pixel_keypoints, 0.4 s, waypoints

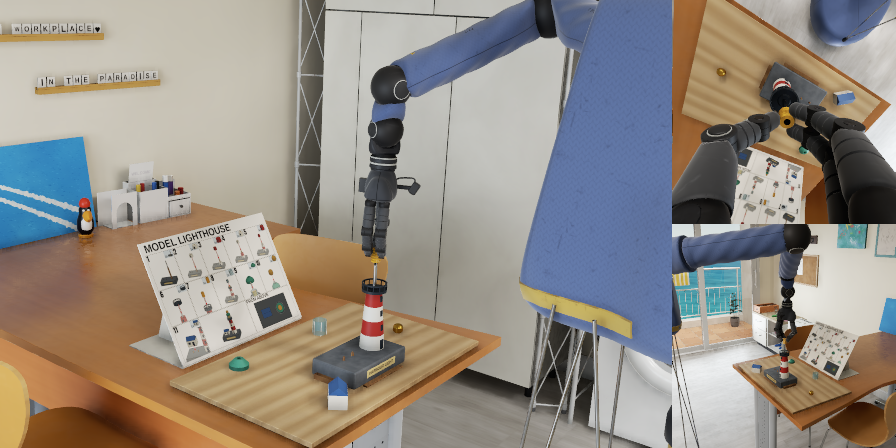R 91 51 1876, -7 97 22, -22 20 -95, 9, tips 0 -16 176, 15 16 178, -15 14 178. Base. Camera 834, 4 -96 -26

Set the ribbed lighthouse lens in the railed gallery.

R542469503539545501538548505t500508497i500493498m500494498 B500500500
